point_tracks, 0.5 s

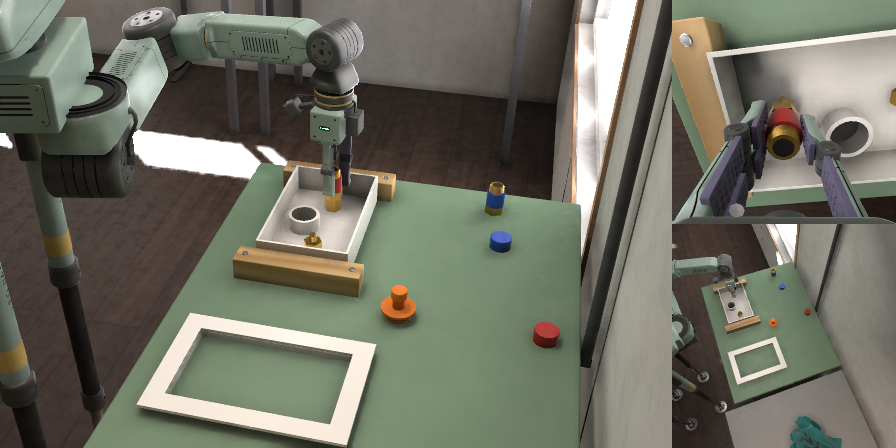R -5 -75 1461, -1 82 57, -35 53 -78, 30. Base. Camera 827, 1 -83 -57
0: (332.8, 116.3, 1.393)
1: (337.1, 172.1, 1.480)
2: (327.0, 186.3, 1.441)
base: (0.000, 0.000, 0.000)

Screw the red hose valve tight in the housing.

0: (332.7, 116.3, 1.393)
1: (338.7, 170.2, 1.485)
2: (325.5, 188.3, 1.436)
